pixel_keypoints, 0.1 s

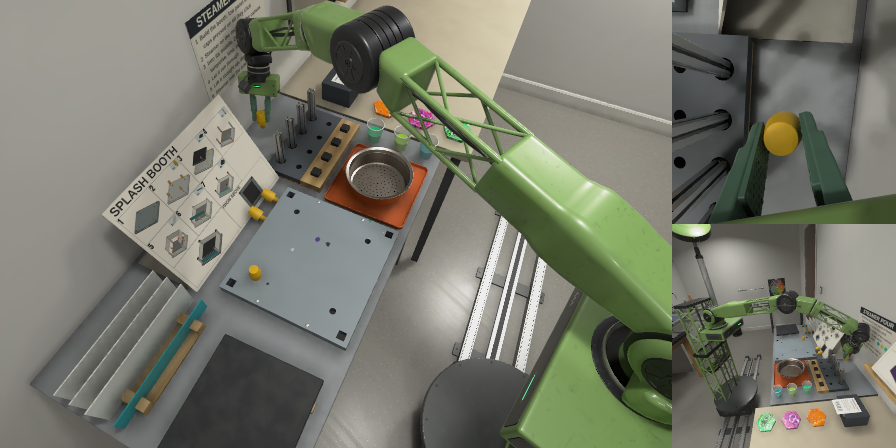R -230 -318 1188, -6 79 61, -99 -12 5, 29. Base. Camera 938, 2 -53 -84

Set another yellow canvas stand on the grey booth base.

R420263448426327452420326451 B500500500
